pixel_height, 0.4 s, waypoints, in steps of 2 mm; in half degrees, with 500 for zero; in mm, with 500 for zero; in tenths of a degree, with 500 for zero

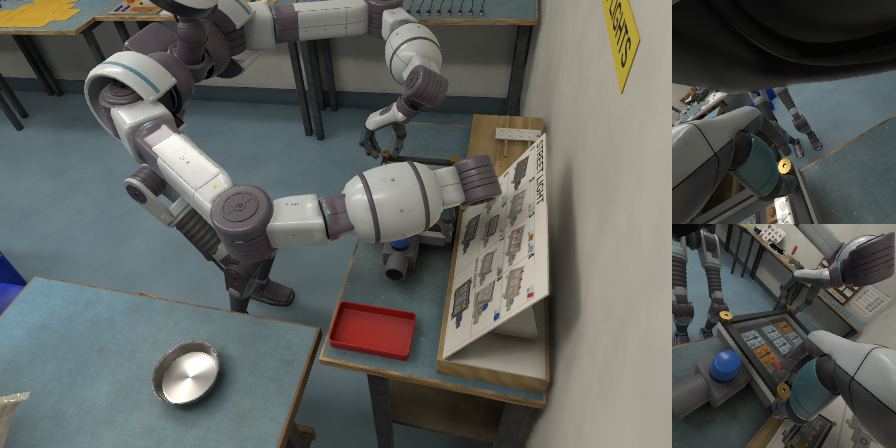R 156 854 818, 1 100 1, -15 -1 99, 33, tips 21 32 153, 34 85 155, 9 86 155. L 40 853 1112, 0 100 0, 96 -1 -27, 33, tips 21 -31 153, 33 -84 155, 9 -84 155. Base. Camera 1769, -8 71 70, 99 12 0

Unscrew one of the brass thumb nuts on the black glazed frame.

R442220458500499501486t500506500i500491500m500493500 L384150458500499501486t500493500i500511500m500508500 B500500500
